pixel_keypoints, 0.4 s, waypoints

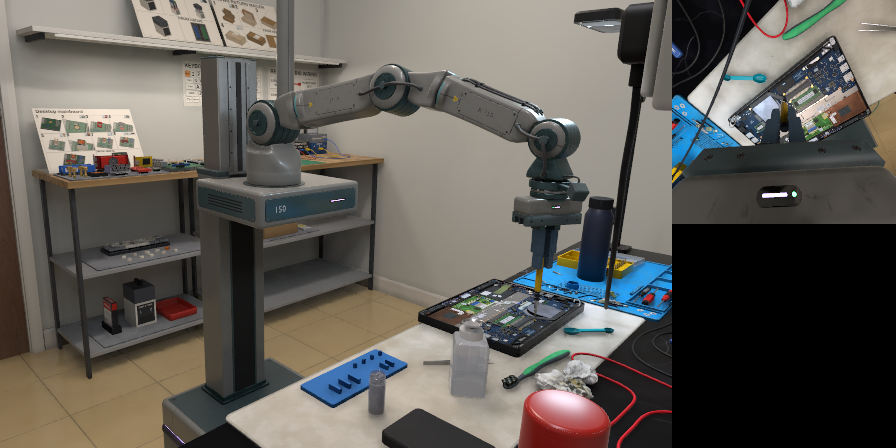R 381 69 948, 0 98 22, -98 4 -22, 10. Base. Camera 409, 2 -97 -23

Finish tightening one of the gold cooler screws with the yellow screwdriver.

R710461501708556500698557503 B500500500
